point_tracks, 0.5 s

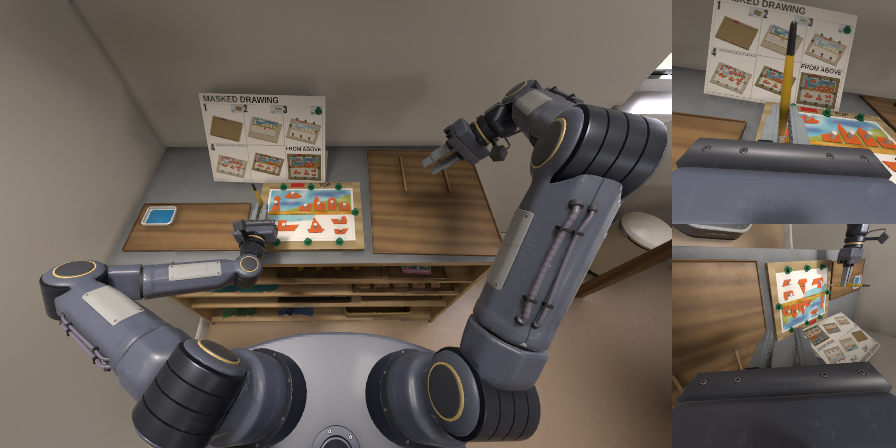R 246 -150 699, -64 43 63, -77 -36 -54, 28. L -225 -51 824, -1 -76 65, 100 -5 -4, 11. Base. Head 0 56. Camera 767, 0 -56 -83
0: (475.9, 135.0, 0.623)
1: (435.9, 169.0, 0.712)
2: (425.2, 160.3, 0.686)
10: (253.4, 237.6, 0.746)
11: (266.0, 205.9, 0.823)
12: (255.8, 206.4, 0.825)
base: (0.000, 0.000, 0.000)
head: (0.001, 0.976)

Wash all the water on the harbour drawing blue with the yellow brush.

10: (264.0, 237.0, 0.746)
11: (273.2, 205.6, 0.825)
12: (266.5, 205.5, 0.824)
head: (0.002, 0.976)
